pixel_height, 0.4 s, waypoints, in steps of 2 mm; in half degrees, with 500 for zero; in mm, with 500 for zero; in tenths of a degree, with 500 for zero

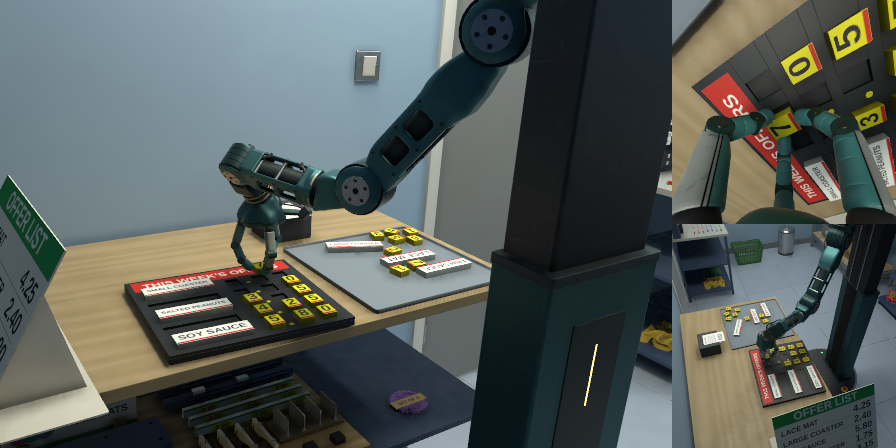R -133 544 1321, 0 100 0, -51 0 -86, 29, tips 0 -23 152, 20 11 152, -20 11 152. Base. Camera 1377, 2 32 95, 100 -5 0

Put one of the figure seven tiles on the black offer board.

R259267412500500500485t499511495i490494496m513488493 B500500500
